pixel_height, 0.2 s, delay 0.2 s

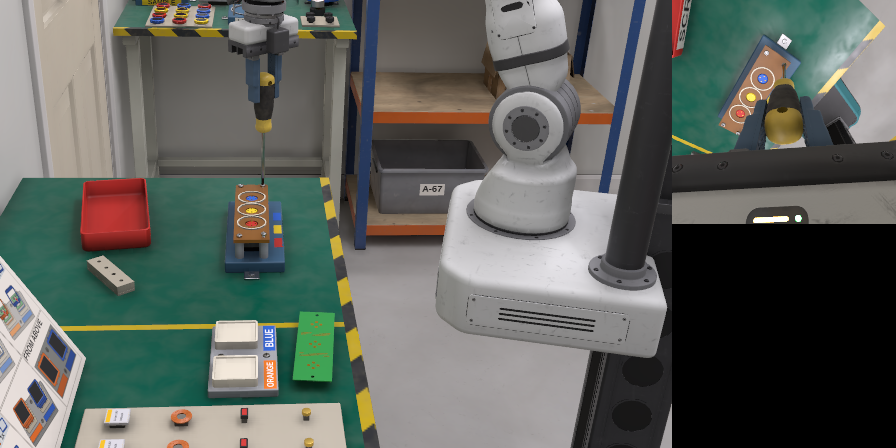R -103 462 1392, 0 100 1, 72 0 70, 31. Base. Camera 691, 2 45 89, 100 -4 0

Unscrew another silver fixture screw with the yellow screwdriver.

R262087237499533501469 B500500500
